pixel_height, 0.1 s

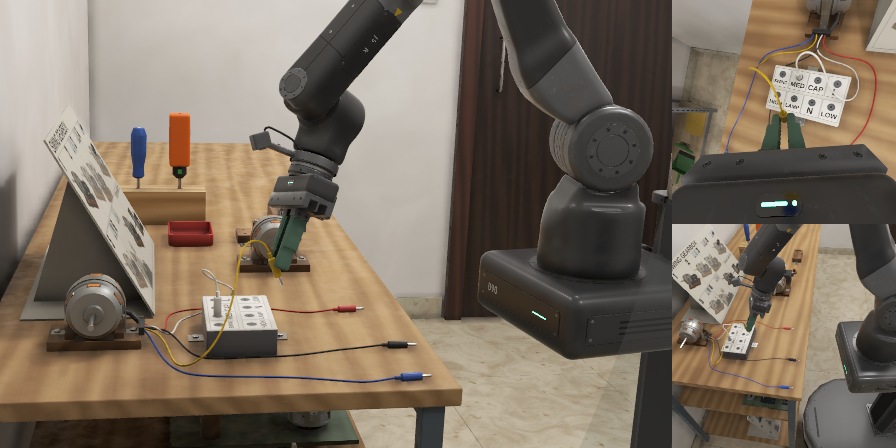R -63 367 1316, -29 88 -38, -48 21 85, 9. Camera 484, 1 23 97, 100 -4 0

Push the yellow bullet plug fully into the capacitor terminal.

R263257117498499516491
